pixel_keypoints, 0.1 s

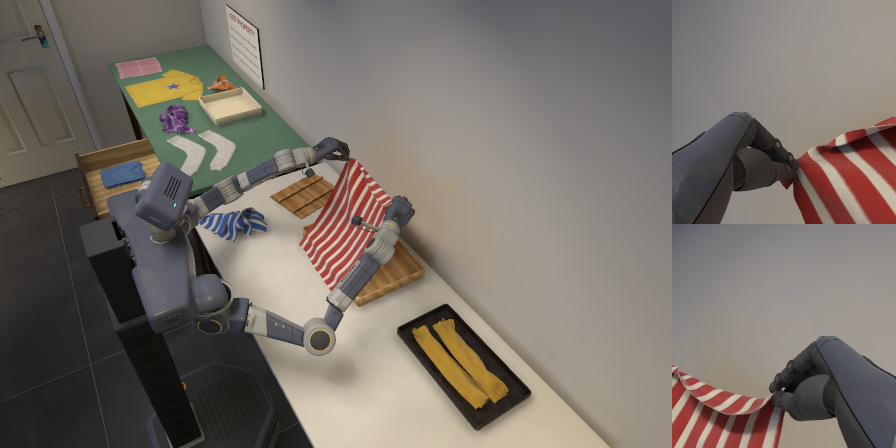R 192 -67 1556, 8 -22 97, 56 -80 -22, 0, tips 14 41 125, 23 49 125, 4 48 126, -13 47 122, -28 49 110. L 37 -244 1757, 68 25 69, -57 77 28, 0, tips 14 -43 125, 23 -47 124, 3 -55 127, -13 -47 122, -27 -48 109. Base. Camera 2159, 0 -75 -66

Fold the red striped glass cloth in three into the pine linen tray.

R557475491553469492557461492t502519493i496491496m501494497r500501500l500500500 L483378493t503479492i497509497m501510495r500500500l500500500 B500500500
